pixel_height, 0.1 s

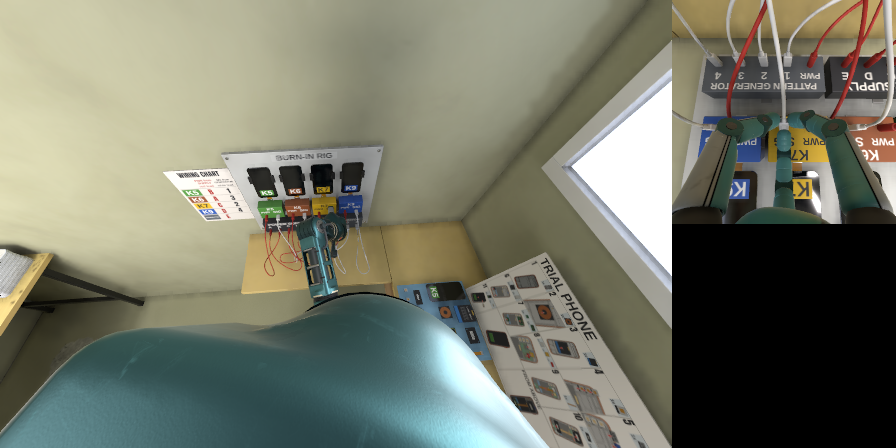R -18 702 474, -6 65 76, -89 -38 25, 13, tips 0 -14 152, 12 7 152, -14 8 151. Base. Head 22 57. Camera 909, 0 84 54, 100 0 0

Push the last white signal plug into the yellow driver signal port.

R330218207500500500487t500510495i487492492m511494494 E499500
